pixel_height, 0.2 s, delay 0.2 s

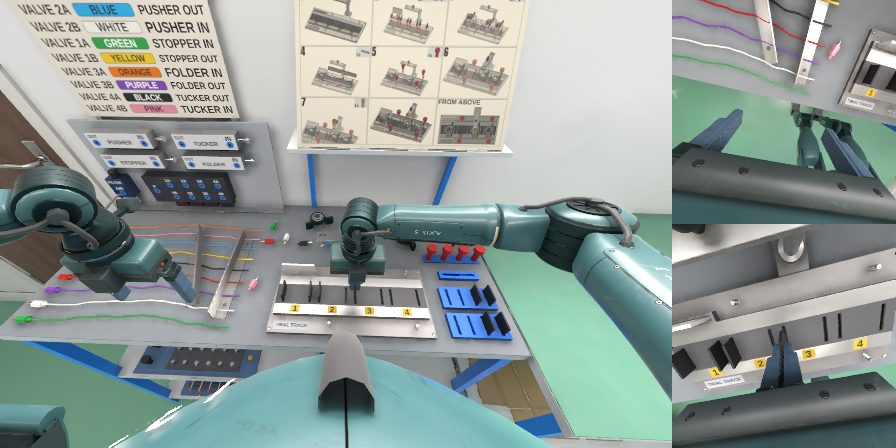R 45 492 301, 1 100 0, 100 -1 -3, 3. L -317 377 212, 0 100 0, 100 0 -3, 110. Base. Head 2 44. Camera 564, 0 70 72, 100 0 0

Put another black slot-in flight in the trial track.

R346285064500500501497 L154293187500500500500 B500500500
